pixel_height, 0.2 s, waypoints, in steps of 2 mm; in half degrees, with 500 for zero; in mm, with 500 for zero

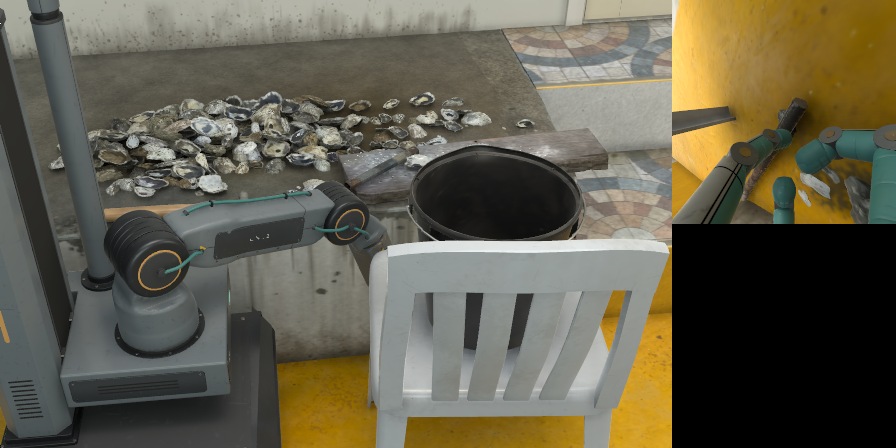R 249 1482 1454, 62 72 -31, -45 65 62, 9, tips 0 0 147, 17 10 109, -16 10 108. Camera 1526, -1 58 81, 100 2 0

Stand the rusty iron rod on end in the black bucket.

R464381021487489502499t500500500i500500500m500499500
